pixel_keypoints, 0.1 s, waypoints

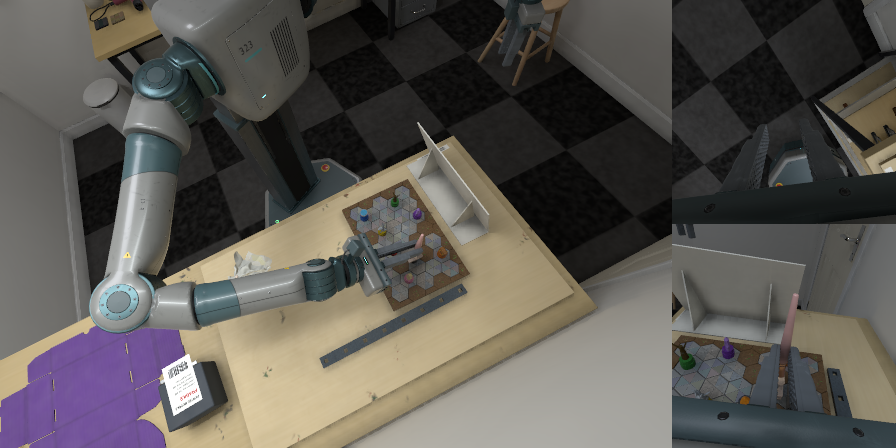R 188 59 736, 87 -21 45, 41 82 -40, 12. L 513 -509 924, 14 39 91, 1 92 -39, 42. Base. Camera 1700, -14 -38 -91

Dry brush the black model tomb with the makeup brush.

R533554504571529501576540507 L684188500670259500665237500
